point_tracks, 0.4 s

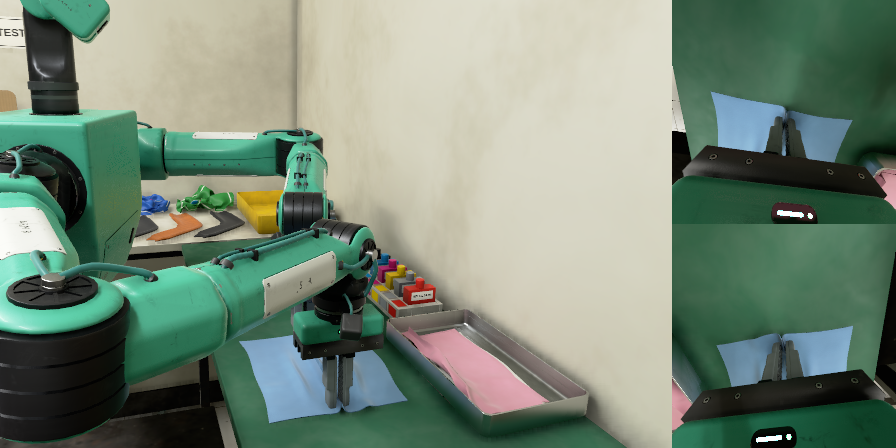R 2 233 756, -2 97 25, -95 7 -32, 7. L -56 186 935, -2 97 25, 94 -6 33, 6. Base. Camera 428, 2 -97 -25
0: (337.7, 312.9, 0.726)
1: (345.6, 393.4, 0.760)
2: (326.8, 396.6, 0.751)
10: (302.1, 265.9, 0.906)
11: (308.9, 332.7, 0.940)
12: (294.0, 334.7, 0.931)
base: (0.000, 0.000, 0.000)

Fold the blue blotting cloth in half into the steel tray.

0: (337.6, 315.3, 0.726)
1: (343.8, 396.1, 0.759)
2: (328.5, 398.7, 0.752)
10: (301.3, 267.6, 0.906)
11: (306.8, 334.5, 0.940)
12: (294.8, 336.1, 0.933)
